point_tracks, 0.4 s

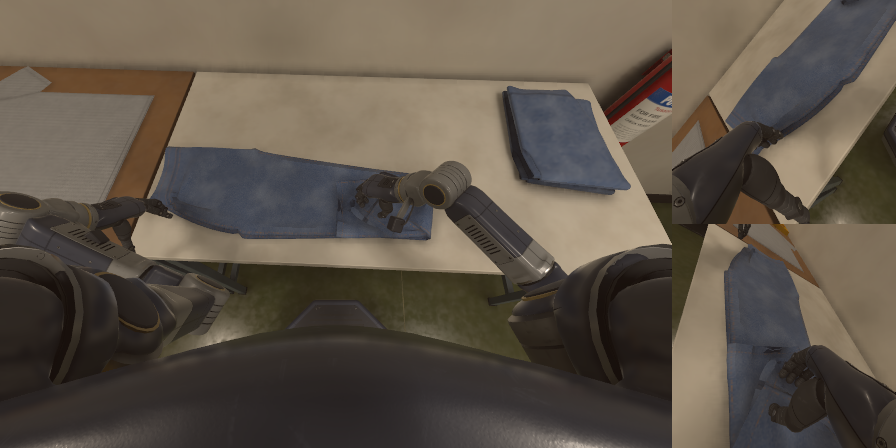R 95 -41 664, -1 40 91, -78 -58 25, 39, tips 15 20 124, 21 74 125, 4 74 125, -13 75 122, -27 77 109. L -460 20 625, -5 53 84, -38 77 -51, 96, tips 15 12 123, 21 -106 124, 4 -106 125, -13 -107 122, -28 -104 102. Base. Head 0 66. Camera 1458, 0 -41 -91
0: (378.8, 182.2, 0.554)
1: (380.4, 213.8, 0.657)
2: (362.1, 201.1, 0.671)
3: (0.015, 0.020, 0.124)
4: (0.021, 0.074, 0.125)
5: (0.004, 0.074, 0.125)
6: (-0.013, 0.075, 0.122)
7: (-0.027, 0.077, 0.109)
10: (115.7, 201.9, 0.524)
11: (130.1, 250.7, 0.595)
12: (165.5, 213.5, 0.655)
13: (0.015, 0.012, 0.123)
14: (0.021, -0.106, 0.124)
15: (0.004, -0.106, 0.125)
16: (-0.013, -0.107, 0.122)
17: (-0.028, -0.104, 0.102)
base: (0.000, 0.000, 0.000)
head: (0.000, 1.152)

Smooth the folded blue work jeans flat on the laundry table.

0: (378.6, 183.0, 0.557)
1: (380.3, 214.5, 0.659)
2: (362.0, 201.7, 0.674)
3: (0.015, 0.019, 0.124)
5: (0.004, 0.073, 0.124)
10: (115.7, 201.9, 0.523)
11: (130.1, 250.8, 0.595)
12: (165.5, 213.5, 0.655)
13: (0.016, 0.013, 0.123)
15: (0.004, -0.106, 0.126)
17: (-0.028, -0.105, 0.102)
